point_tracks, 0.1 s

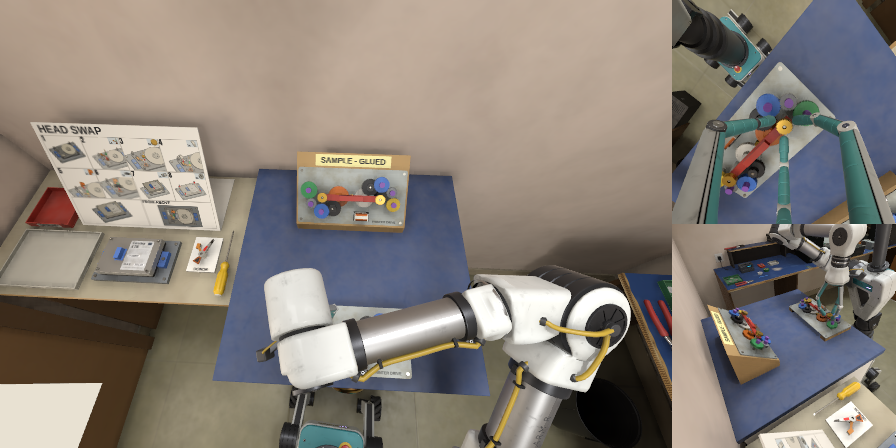R -50 240 629, 0 48 88, -18 -86 47, 30, tips 0 -21 199, 18 11 199, -19 11 200. Base. Camera 739, 0 -47 -88
0: (307.3, 324.0, 0.524)
1: (313.6, 345.7, 0.617)
2: (310.3, 321.5, 0.641)
3: (0.000, -0.021, 0.199)
4: (0.018, 0.011, 0.199)
5: (-0.019, 0.011, 0.200)
base: (0.000, 0.000, 0.000)

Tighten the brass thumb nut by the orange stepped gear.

0: (307.0, 324.1, 0.524)
1: (319.6, 342.5, 0.621)
2: (304.1, 325.0, 0.638)
5: (-0.019, 0.011, 0.199)
